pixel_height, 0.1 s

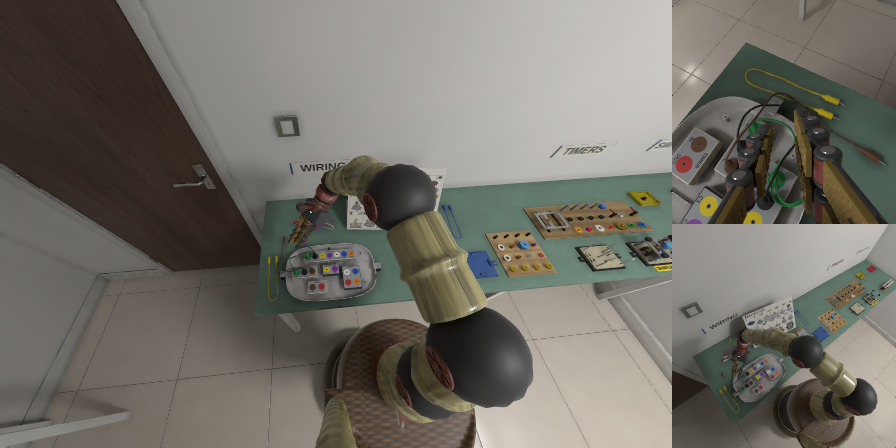R -148 757 424, -51 77 -39, -60 0 80, 20. Base. Camera 932, 0 83 56, 100 0 0

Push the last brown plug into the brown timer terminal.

R290233177513474487500 B500500500
